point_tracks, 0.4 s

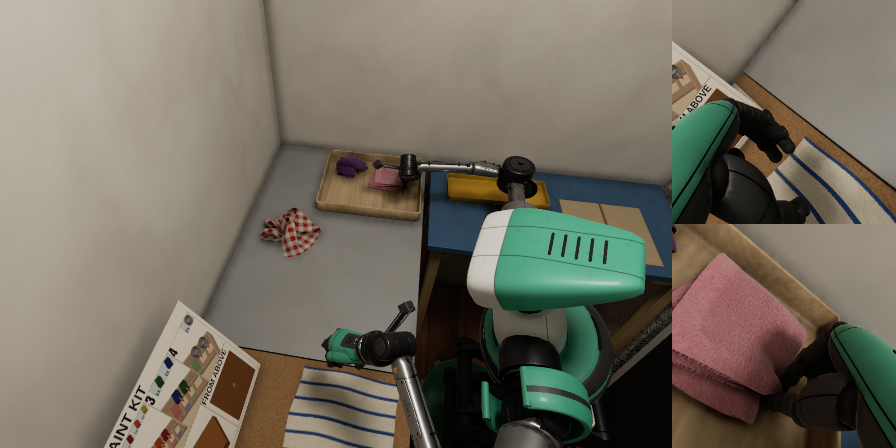R 253 -139 1547, 8 63 77, 25 -76 60, 0, tips 15 45 125, 15 60 126, 7 45 63, -10 43 56, -22 42 51. L 26 304 962, 0 68 74, 85 38 -35, 40, tips 14 -19 125, 23 -74 125, 6 -74 125, -10 -40 66, -21 -39 60. Base. Camera 1861, 0 -68 -73
0: (406.1, 160.1, 1.454)
1: (404.0, 186.7, 1.541)
2: (404.8, 182.8, 1.553)
3: (0.015, 0.045, 0.125)
4: (0.015, 0.060, 0.126)
5: (0.007, 0.045, 0.063)
6: (-0.010, 0.043, 0.056)
7: (-0.022, 0.042, 0.051)
10: (347.5, 331.4, 0.874)
11: (358.0, 363.9, 0.952)
12: (335.2, 350.8, 0.973)
13: (0.014, -0.019, 0.125)
14: (0.023, -0.074, 0.125)
15: (0.006, -0.074, 0.125)
16: (-0.010, -0.040, 0.066)
17: (-0.021, -0.039, 0.060)
base: (0.000, 0.000, 0.000)

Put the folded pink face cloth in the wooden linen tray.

0: (402.1, 155.6, 1.445)
1: (400.3, 182.6, 1.531)
2: (401.1, 178.8, 1.543)
3: (0.019, 0.079, 0.107)
4: (0.022, 0.026, 0.108)
7: (-0.021, 0.041, 0.051)
10: (347.4, 331.3, 0.874)
11: (357.9, 363.8, 0.952)
12: (335.0, 350.7, 0.973)
13: (0.015, -0.019, 0.125)
